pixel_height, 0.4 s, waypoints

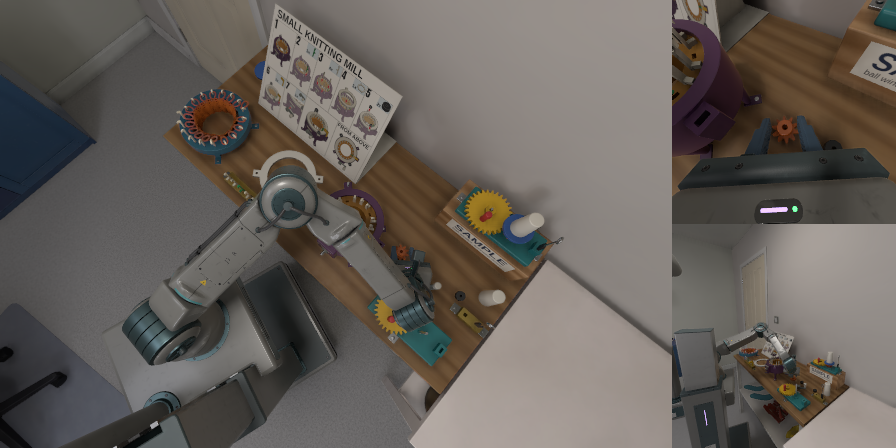R 161 890 167, 6 72 70, 100 0 -9, 37. Base. Camera 937, -2 96 27, 100 2 0

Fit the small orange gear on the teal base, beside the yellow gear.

R400251029 B500500500
